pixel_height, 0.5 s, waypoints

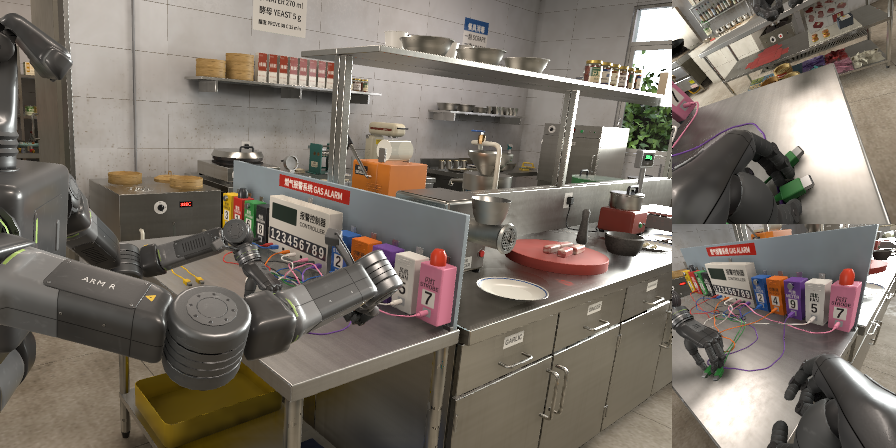R 11 392 956, -57 74 34, 52 0 86, 14, tips 17 27 106, 17 67 108, 6 43 74, -10 40 66, -22 39 59. L -160 511 1210, -6 98 -20, -88 4 47, 22, tips 16 -28 124, 23 -65 125, 6 -64 124, -10 -40 66, -21 -39 59. Base. Camera 526, 1 21 98, 100 -6 0

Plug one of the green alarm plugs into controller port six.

R328315134500500500499t500500500i500500500m500500500r500500499l500500500 L258318011500500501478t499494500i500509500m500507500r500500500l500500501 B500500500
